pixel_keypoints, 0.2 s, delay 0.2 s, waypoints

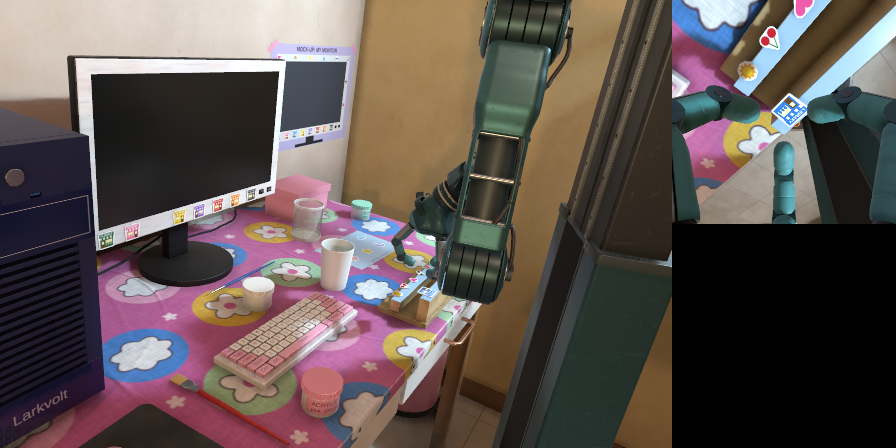R 180 93 1040, -11 90 42, 94 24 -25, 42, tips 0 -29 136, 25 15 137, -25 14 137. Base. Camera 548, 11 -93 -36

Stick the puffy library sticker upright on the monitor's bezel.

R602513504578587501604600493t500500500i500500500m500500500 B501500500
